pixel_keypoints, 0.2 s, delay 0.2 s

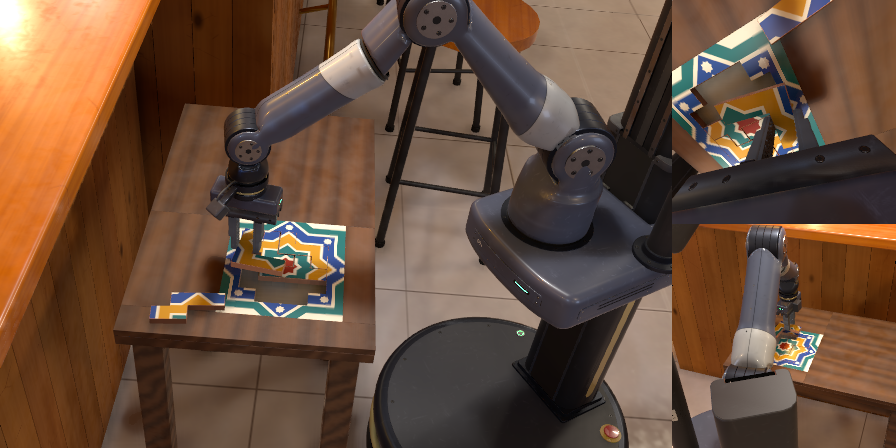R -154 32 1390, -8 74 66, -98 -19 9, 28. Camera 1762, 8 -75 -66

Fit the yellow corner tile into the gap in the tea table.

R415469506419548508408547504
